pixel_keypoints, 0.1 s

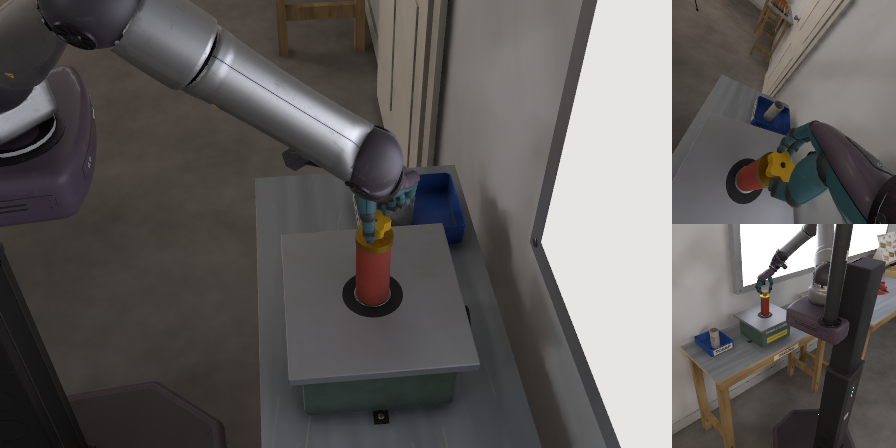R 56 -3 1145, 1 72 69, 26 -67 70, 37, tips 15 20 124, 24 72 125, 6 72 125, -10 40 60, -21 40 55. Camera 1098, -1 -72 -69

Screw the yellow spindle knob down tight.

R539397499527505508548485490t502520496i499490498m500491497r500501497l500500499
